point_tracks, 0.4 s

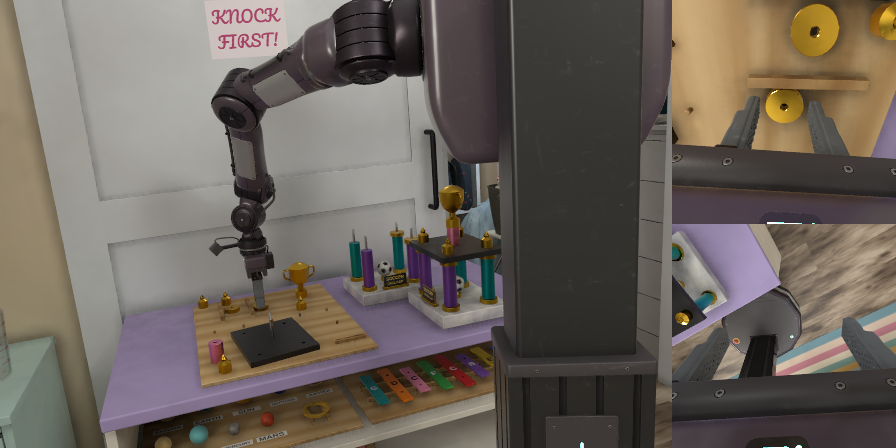R 503 -150 1088, 9 97 20, 99 -7 -14, 110. L -186 185 1289, 10 97 20, -23 -18 96, 46. Base. Camera 459, -9 -97 -21
0: (579.1, 90.3, 1.063)
1: (546.2, 152.7, 1.097)
2: (612.6, 147.3, 1.079)
10: (252.4, 251.4, 1.265)
11: (257.5, 294.6, 1.321)
12: (259.9, 303.1, 1.258)
base: (0.000, 0.000, 0.000)

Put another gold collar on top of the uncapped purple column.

0: (579.4, 90.2, 1.063)
1: (546.4, 152.6, 1.096)
2: (612.8, 147.3, 1.078)
10: (252.9, 255.5, 1.267)
11: (258.0, 298.4, 1.323)
12: (260.4, 307.1, 1.260)
